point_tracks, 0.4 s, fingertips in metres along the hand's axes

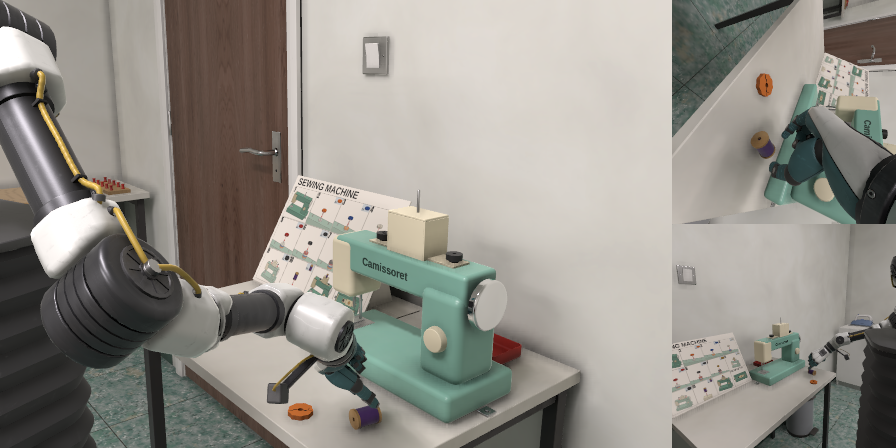R 41 266 1008, 60 69 41, -47 -11 88, 27, tips 15 18 124, 15 76 126, 6 44 75, -10 40 66, -21 39 60. Base. Camera 559, 1 -97 -24
0: (313.7, 346.6, 0.959)
1: (368.6, 398.4, 0.988)
2: (353.6, 388.1, 1.029)
3 thumb: (0.015, 0.018, 0.124)
4 index: (0.015, 0.076, 0.126)
5 middle: (0.006, 0.044, 0.075)
6 ring: (-0.010, 0.040, 0.066)
7 little: (-0.021, 0.039, 0.060)
base: (0.000, 0.000, 0.000)

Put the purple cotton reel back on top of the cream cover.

0: (313.9, 348.1, 0.961)
1: (368.8, 399.8, 0.989)
2: (353.7, 389.4, 1.030)
6 ring: (-0.010, 0.040, 0.067)
7 little: (-0.021, 0.040, 0.059)
